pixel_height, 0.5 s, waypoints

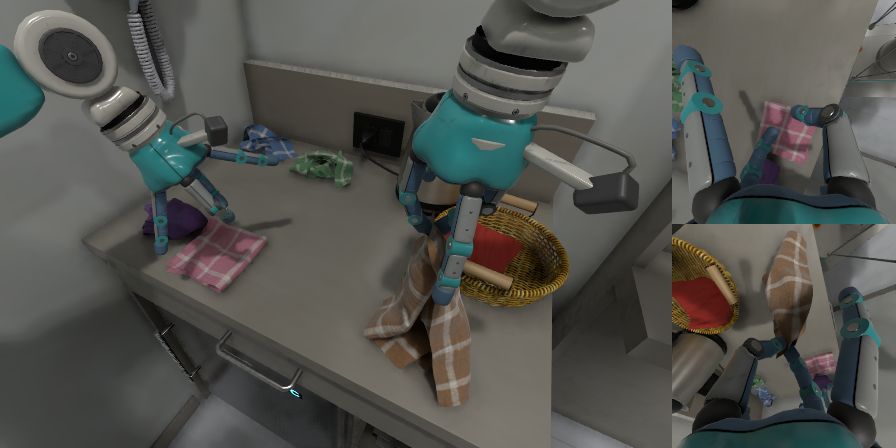R 95 202 230, -8 99 12, -99 -9 11, 0, tips 0 -6 123, 75 0 122, 0 8 123, -75 0 122. L -153 271 340, 42 90 12, 49 -11 -86, 24, tips 0 19 122, 93 0 111, 0 -19 122, -94 0 110. Base. Head 13 41. Camera 531, 0 66 75, 100 0 0

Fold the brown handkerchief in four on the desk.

R435180374506530511500t500508495i500500500m500487492r499500500 L228210266511515477501t500500501i503500497m500499501r498500499 B500500500 E501500
